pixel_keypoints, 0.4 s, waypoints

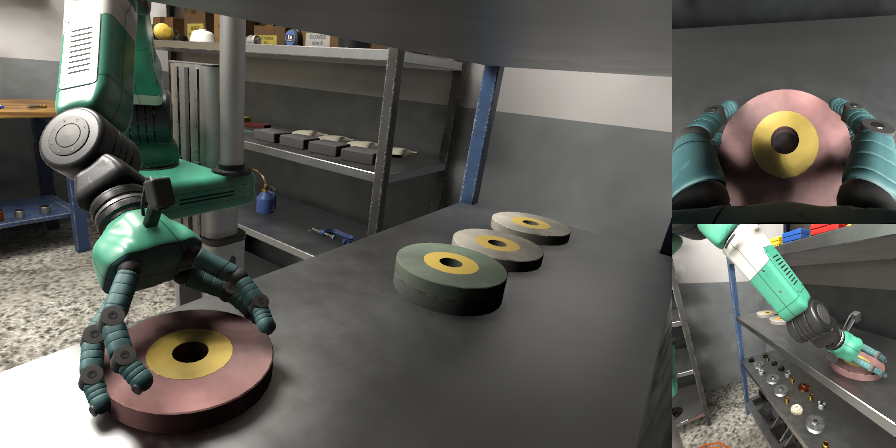R -118 114 384, 56 76 -33, -68 19 -71, 102, tips 18 -59 147, 18 59 147, -18 80 139, -18 -78 140. Camera 272, 8 -94 -32

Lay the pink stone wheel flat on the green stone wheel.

R307464466424589470288660451t500500500i500501500m500438505r500561505
